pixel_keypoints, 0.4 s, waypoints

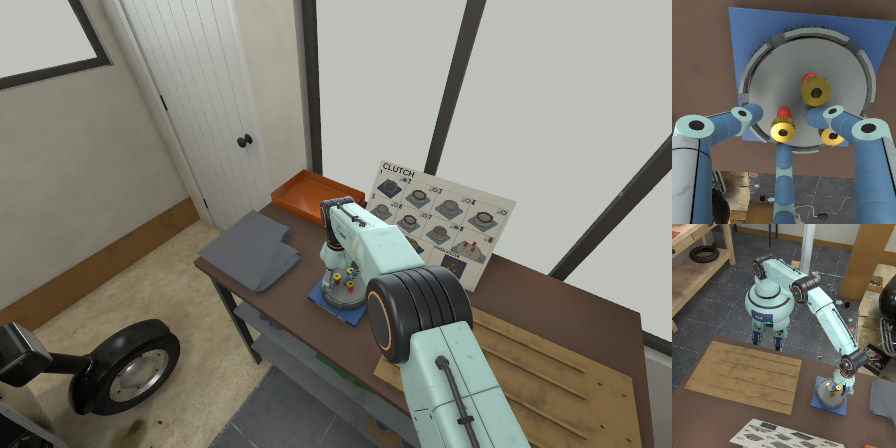R 4 156 835, -1 71 70, 50 61 -61, 46, tips 0 -31 147, 24 19 146, -27 16 147. Base. Camera 776, 0 -72 -70

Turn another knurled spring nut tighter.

R501534489494561493507588486t500500500i503497501m500500500 B500500500
